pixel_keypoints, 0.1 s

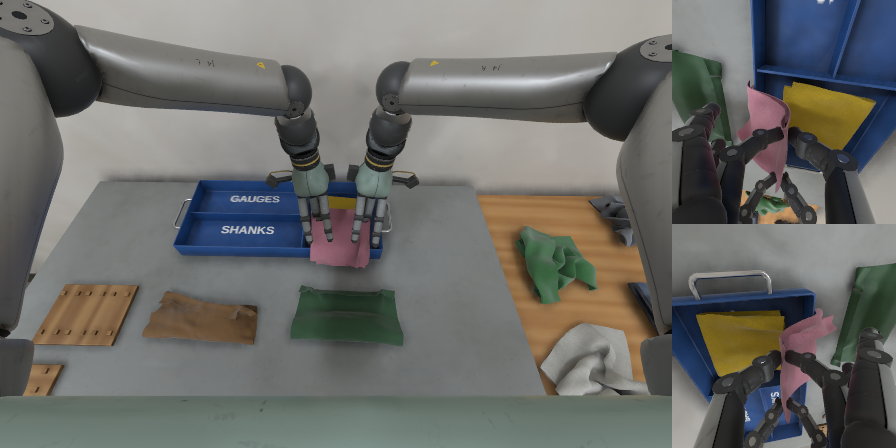R 64 -26 692, -15 67 73, 1 73 -68, 0, tips 0 -10 144, 23 88 140, 0 8 145, -23 78 145. L -38 -28 694, 16 67 72, 0 -73 68, 0, tips 0 11 143, 23 -78 145, 0 -6 144, -23 -78 145. Base. Head 0 54. Camera 671, 0 -58 -82

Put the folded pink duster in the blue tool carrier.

R537419523524474516525480523t500505498i500500500m500493496r500500500 L474419521t500490496i500499500m500514493r500499500 B500500500 E499500
